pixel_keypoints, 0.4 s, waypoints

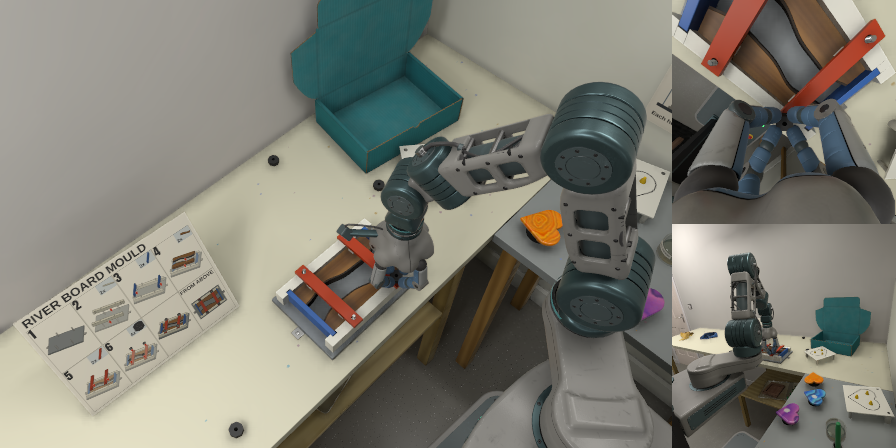R 113 93 1114, 1 56 83, 75 -56 37, 17, tips 0 -18 157, 19 0 156, 0 18 157, -17 0 157. Base. Camera 1049, -1 -56 -83

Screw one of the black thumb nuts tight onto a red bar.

R564521500546572507569574494t500498500i502500500m500502500r498500500 B500500500
